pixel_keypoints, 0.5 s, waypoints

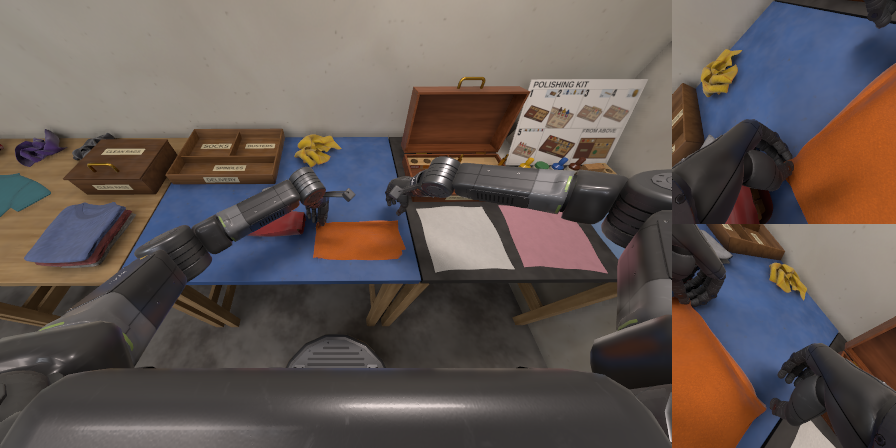R 188 -55 713, 2 62 78, -37 -73 58, 31, tips 15 24 124, 21 69 126, 4 69 126, -12 70 121, -28 71 110. L -46 -7 743, -2 76 64, -12 64 -76, 0, tips 17 -43 122, 21 -57 124, 4 -51 126, -13 -50 121, -28 -52 109. Base. Head 0 54. Camera 624, 0 -58 -82

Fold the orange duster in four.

R569430462566484467554465473t500499500i500500500m500500500r500499500l500499500 L484449500t500486494i499506498m500506497r500500500l500500500 B500500500
